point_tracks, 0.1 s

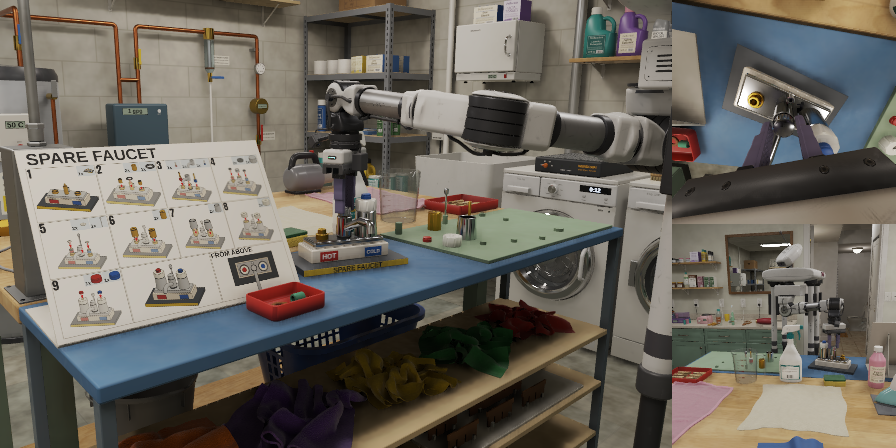R 18 -37 1250, -1 98 21, 47 -18 87, 32. Base. Camera 1208, 1 -98 -21
0: (344.2, 147.8, 1.225)
1: (337.9, 207.1, 1.228)
2: (349.1, 203.4, 1.272)
base: (0.000, 0.000, 0.000)

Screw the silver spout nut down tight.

0: (344.2, 145.8, 1.224)
1: (342.1, 205.5, 1.224)
2: (345.1, 201.2, 1.274)
